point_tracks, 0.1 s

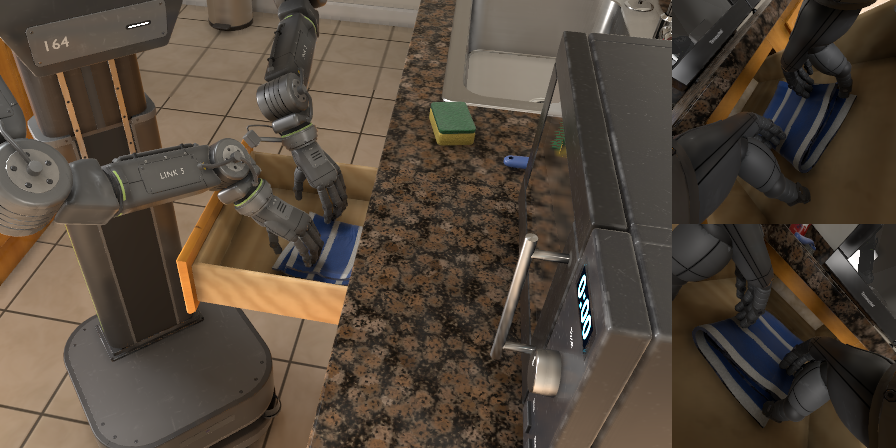R -69 45 1070, 5 76 65, 97 10 -20, 47, tips 13 9 104, 18 69 105, 3 68 106, -11 70 103, -24 71 92. L -40 -33 1146, -5 73 68, -71 -51 49, 68, tips 13 1 104, 18 -79 105, 3 -79 106, -10 -80 102, -24 -81 89. Camera 1545, 2 -74 -67
0: (287.2, 193.7, 0.992)
1: (275.6, 247.5, 1.077)
2: (313.5, 251.8, 1.063)
3: (0.013, 0.009, 0.104)
4: (0.018, 0.069, 0.105)
5: (0.003, 0.068, 0.106)
6: (-0.011, 0.070, 0.103)
7: (-0.024, 0.071, 0.092)
10: (314.6, 151.6, 1.064)
11: (296.7, 193.3, 1.167)
12: (330.0, 217.2, 1.124)
13: (0.013, 0.001, 0.104)
14: (0.018, -0.079, 0.105)
15: (0.003, -0.079, 0.106)
16: (-0.010, -0.080, 0.102)
17: (-0.024, -0.081, 0.089)

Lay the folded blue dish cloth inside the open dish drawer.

0: (286.2, 190.4, 0.999)
1: (277.0, 244.2, 1.084)
2: (314.2, 248.4, 1.068)
3: (0.013, 0.010, 0.104)
4: (0.018, 0.068, 0.105)
5: (0.003, 0.069, 0.106)
6: (-0.010, 0.069, 0.103)
7: (-0.023, 0.071, 0.092)
10: (315.5, 147.3, 1.069)
11: (297.6, 189.1, 1.173)
12: (330.9, 212.9, 1.129)
13: (0.013, 0.001, 0.105)
